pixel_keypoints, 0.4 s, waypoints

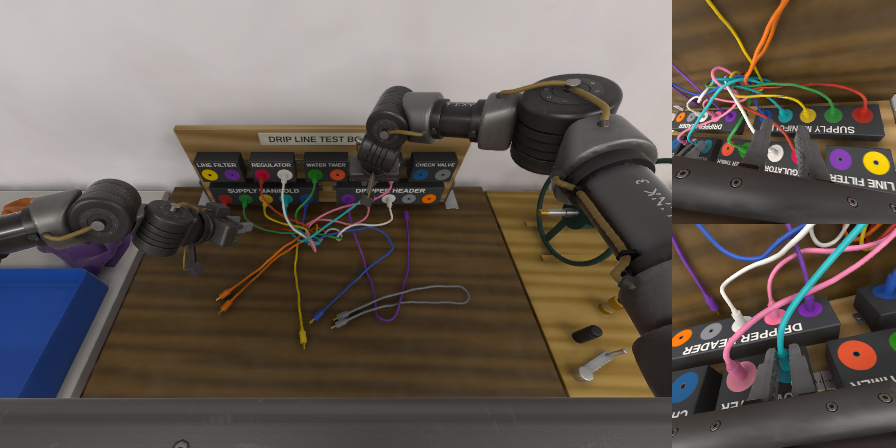R 87 -115 770, 1 14 99, -100 1 1, 14. L -222 -1 678, 32 -4 95, -88 -39 28, 28. Base. Head 0 54. Camera 725, 0 -58 -81

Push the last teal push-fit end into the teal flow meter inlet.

R537405520535427517527428517 L366503495397493496413505496 B500500500
